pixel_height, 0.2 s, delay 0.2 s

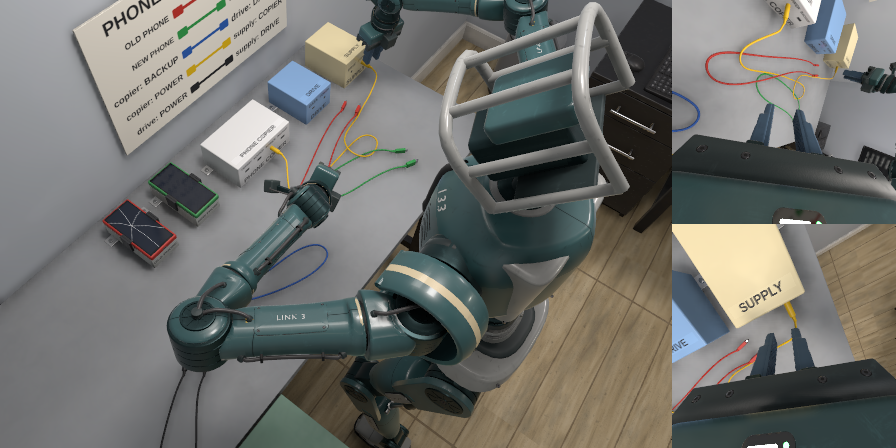R 148 1019 1135, -12 98 13, 78 1 63, 22. L 24 962 682, 14 67 73, 41 -71 57, 28. Base. Camera 1122, 5 85 52, 100 -5 0

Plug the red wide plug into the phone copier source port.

R369060110495533496500 L322182160 B500500500
